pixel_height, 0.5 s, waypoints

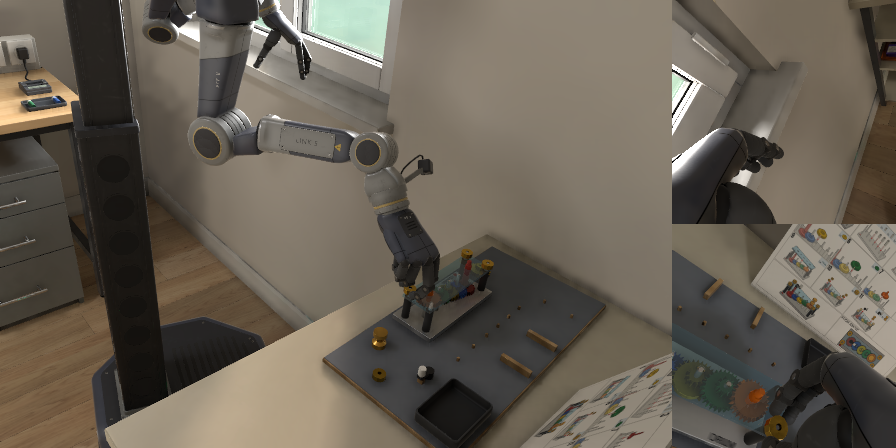R 174 581 756, 0 100 0, 61 0 -79, 17, tips 17 30 125, 24 62 125, 7 62 125, -9 40 59, -21 40 54. L -107 419 1399, -17 98 -1, -98 -17 -7, 96, tips 15 12 123, 21 -106 124, 4 -106 125, -13 -107 122, -28 -104 102. Base. Camera 671, 4 53 85, 100 -8 0

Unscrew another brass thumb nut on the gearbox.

R410285091500613499503t499499500i500502500m500502500r500500500l500500500 L280068253 B500500500
